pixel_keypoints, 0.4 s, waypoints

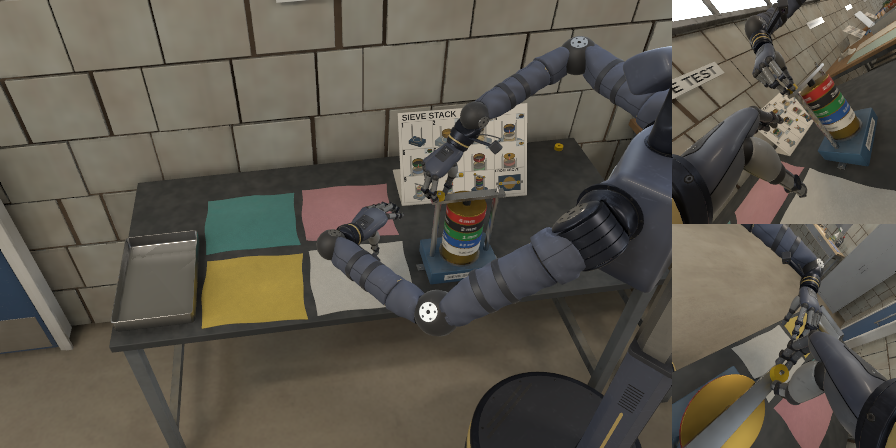R 273 -79 1578, 3 72 69, -85 39 -37, 21, tips 14 26 124, 24 63 125, 6 62 125, -10 43 56, -22 42 50. L 135 23 1567, 41 29 87, -52 85 -4, 96, tips 15 12 123, 21 -106 124, 4 -106 125, -13 -107 122, -28 -104 102. Base. Camera 1324, -3 -72 -69

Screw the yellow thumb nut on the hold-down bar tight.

R606400501606454497596455505t504517496i498492498m500491497r500500500l500500500 L534491500i500500500m500500500 B500500500
